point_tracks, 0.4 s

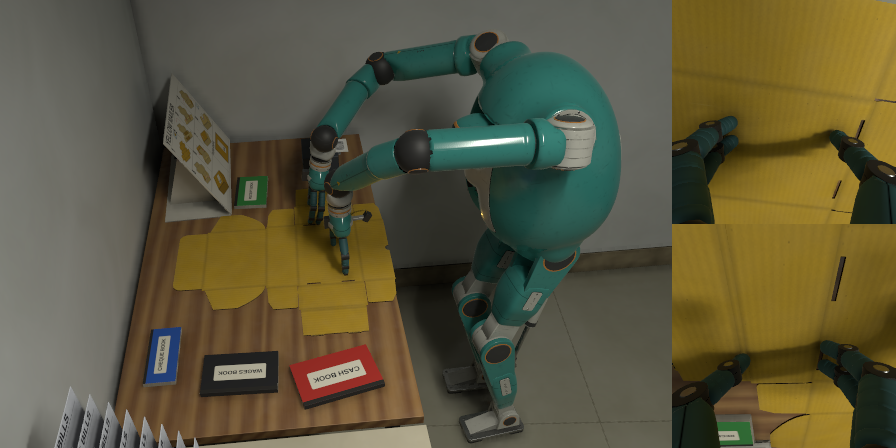R -68 -41 2017, -15 81 57, 15 59 -80, 76, tips 0 -46 146, 12 47 147, -12 46 147. L 14 82 1862, 3 78 62, 17 61 -77, 101, tips 0 60 145, 12 -58 146, -12 -59 146. Base. Camera 1238, -3 -78 -62
0: (317.3, 173.7, 1.949)
1: (309.5, 199.7, 2.055)
2: (313.7, 218.6, 1.979)
3: (0.000, -0.046, 0.146)
4: (0.012, 0.047, 0.147)
5: (-0.012, 0.046, 0.147)
10: (339.1, 218.6, 1.787)
11: (344.4, 268.9, 1.815)
12: (336.4, 239.6, 1.909)
13: (0.000, 0.060, 0.145)
14: (0.012, -0.058, 0.146)
15: (-0.012, -0.059, 0.146)
base: (0.000, 0.000, 0.000)

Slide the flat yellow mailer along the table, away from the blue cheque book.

0: (320.2, 176.6, 1.957)
1: (312.5, 201.7, 2.065)
2: (317.1, 221.2, 1.989)
3: (0.000, -0.049, 0.145)
4: (0.012, 0.043, 0.147)
10: (341.3, 220.8, 1.791)
11: (346.7, 270.7, 1.820)
12: (338.9, 242.3, 1.911)
13: (0.000, 0.058, 0.145)
14: (0.012, -0.058, 0.147)
15: (-0.012, -0.054, 0.147)
